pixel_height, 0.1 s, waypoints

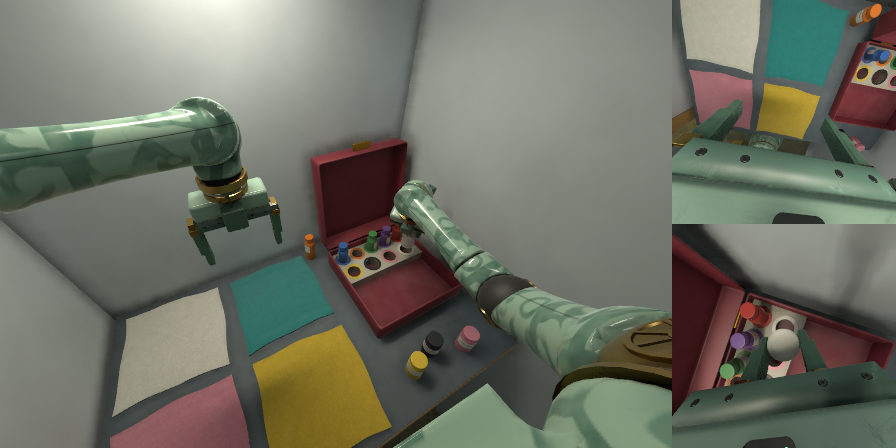R 234 551 589, 23 89 40, 86 1 -50, 39. L -165 342 325, 0 100 0, 90 0 43, 110. Camera 697, 0 66 75, 100 0 0

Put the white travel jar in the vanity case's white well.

R410229129500500500495 L245245355
